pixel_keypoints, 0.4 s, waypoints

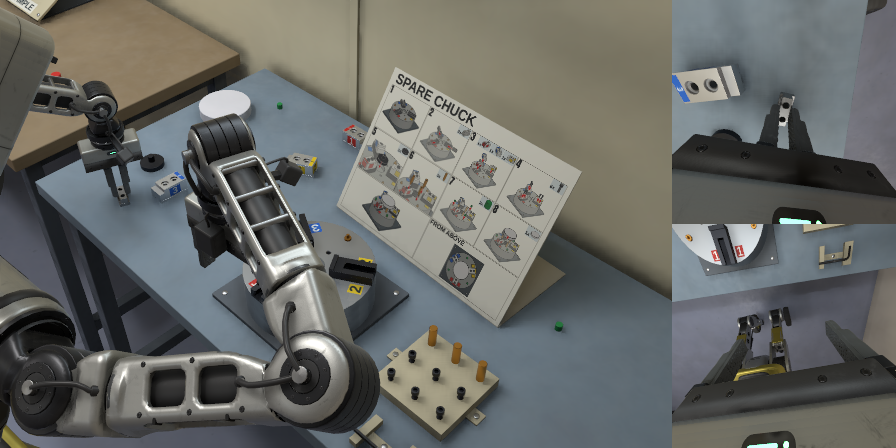R -123 69 980, 1 74 68, 76 44 -48, 110. L -437 -72 1562, 1 74 67, -92 27 -28, 14. Base. Camera 1032, -1 -74 -68

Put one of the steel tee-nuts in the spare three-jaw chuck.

L217329442227410446237405444
